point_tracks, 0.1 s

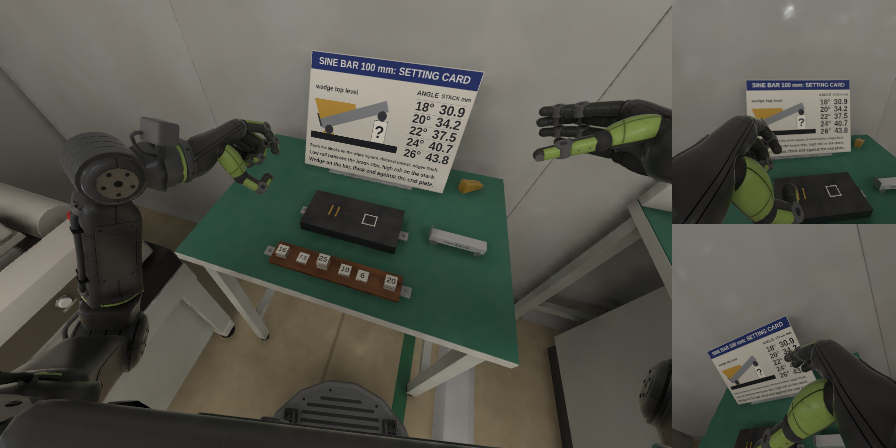R 287 -124 360, -80 -10 59, 50 -65 57, 96, tips 15 -12 123, 21 106 124, 4 106 125, -13 107 122, -28 104 102. L -100 -97 449, 70 33 63, -12 93 -35, 24, tips 17 -19 106, 17 -73 108, 6 -43 74, -10 -41 66, -22 -39 60. Base. Camera 1332, 0 -63 -78
0: (685.6, 120.0, 0.289)
1: (544.0, 152.6, 0.327)
2: (547.7, 114.0, 0.393)
3: (0.015, -0.012, 0.123)
4: (0.021, 0.106, 0.124)
5: (0.004, 0.106, 0.125)
6: (-0.013, 0.107, 0.122)
7: (-0.028, 0.104, 0.102)
10: (204.3, 126.0, 0.374)
11: (273.2, 177.1, 0.442)
12: (278.5, 154.9, 0.457)
13: (0.017, -0.019, 0.106)
14: (0.017, -0.073, 0.108)
15: (0.006, -0.043, 0.074)
16: (-0.010, -0.041, 0.066)
17: (-0.022, -0.039, 0.060)
base: (0.000, 0.000, 0.000)

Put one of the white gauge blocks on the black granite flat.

0: (685.5, 120.2, 0.289)
1: (544.1, 152.8, 0.327)
2: (547.7, 114.1, 0.393)
10: (244.5, 138.6, 0.386)
11: (300.9, 189.3, 0.458)
12: (305.5, 170.9, 0.473)
13: (0.017, -0.021, 0.106)
14: (0.017, -0.070, 0.107)
15: (0.006, -0.043, 0.073)
16: (-0.010, -0.040, 0.066)
17: (-0.021, -0.039, 0.060)
